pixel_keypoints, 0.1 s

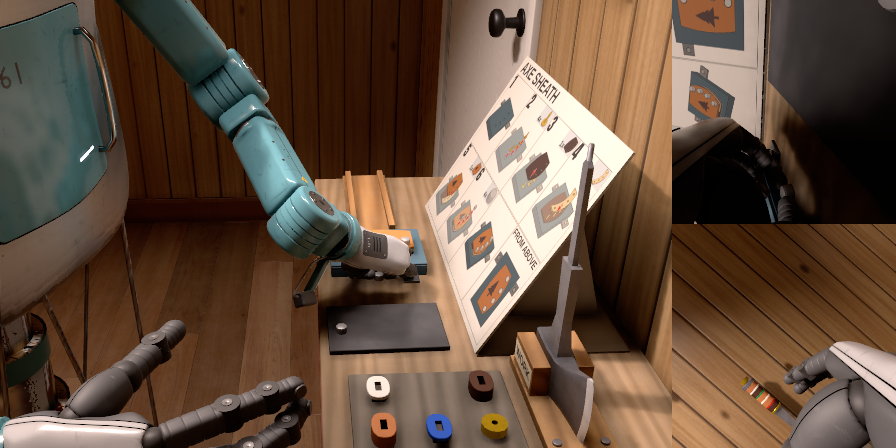R -73 93 480, 65 -42 63, 75 25 -61, 96, tips 15 -12 123, 21 106 124, 4 106 125. L 62 75 1070, -2 33 94, -100 2 -2, 3, tips 18 -34 106, 19 -60 107, 6 -44 72. Base. Camera 552, -1 -89 -45

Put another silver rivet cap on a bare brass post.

R228872500 L546540501534577501547576501t501499500i501503499m500500497 B500500500
